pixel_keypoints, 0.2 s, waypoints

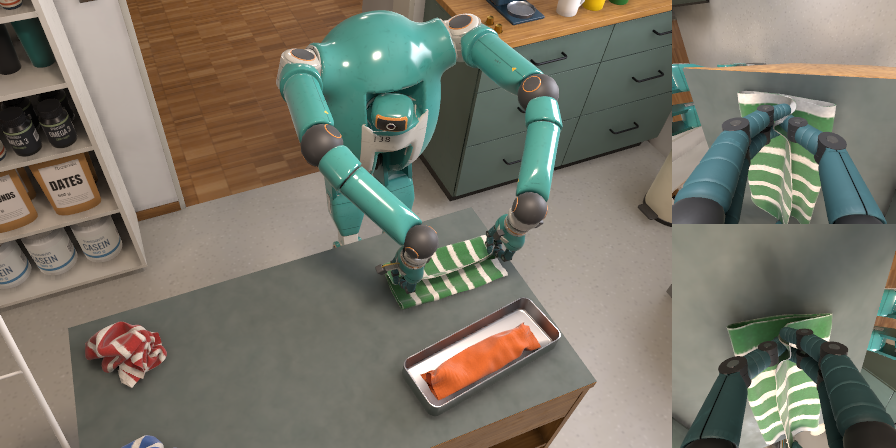R 162 138 1461, -7 43 90, -31 -87 39, 0, tips 0 -4 146, 12 3 147, -12 3 146. L 408 68 1518, -8 44 90, 31 86 -39, 0, tips 0 2 145, 12 -1 146, -12 -5 147. Base. Camera 2101, -1 -66 -76

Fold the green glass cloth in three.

R574565505567596506564585505t500527482i500479489m500480488 L675519505659553505655539506t500474483i500519489m500522488 B500500500
